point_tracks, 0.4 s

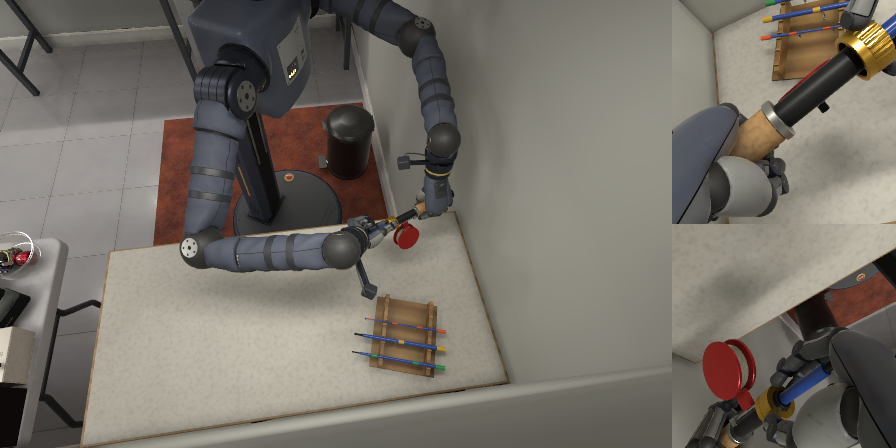R 127 5 877, 80 -39 46, -43 17 89, 24, tips 15 32 124, 24 70 125, 6 71 125, -10 41 57, -22 41 52. L 212 -35 976, -25 26 93, -34 -93 17, 0, tips 14 -61 112, 21 -41 67, 4 -39 66, -11 -35 63, -20 -30 57. Base. Camera 1032, 2 -44 -90
0: (349.0, 246.2, 0.821)
1: (393.2, 223.5, 0.858)
2: (383.0, 226.5, 0.896)
3: (0.015, 0.032, 0.124)
4: (0.024, 0.070, 0.125)
5: (0.006, 0.071, 0.125)
6: (-0.010, 0.041, 0.057)
7: (-0.022, 0.041, 0.052)
10: (438.0, 195.0, 0.864)
11: (413.4, 206.4, 0.977)
12: (416.2, 213.4, 0.974)
13: (0.014, -0.061, 0.112)
14: (0.021, -0.041, 0.067)
15: (0.004, -0.039, 0.066)
16: (-0.011, -0.035, 0.063)
17: (-0.020, -0.030, 0.057)
base: (0.000, 0.000, 0.000)

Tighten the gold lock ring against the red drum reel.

0: (351.2, 250.6, 0.826)
1: (392.6, 226.3, 0.868)
2: (384.0, 223.3, 0.889)
3: (0.017, 0.052, 0.117)
4: (0.023, 0.060, 0.123)
5: (0.006, 0.062, 0.122)
6: (-0.011, 0.043, 0.056)
7: (-0.021, 0.041, 0.052)
10: (437.8, 194.9, 0.862)
11: (413.1, 206.6, 0.975)
12: (415.9, 213.5, 0.972)
13: (0.016, -0.074, 0.102)
14: (0.021, -0.044, 0.064)
15: (0.004, -0.041, 0.059)
16: (-0.011, -0.038, 0.059)
17: (-0.018, -0.030, 0.054)
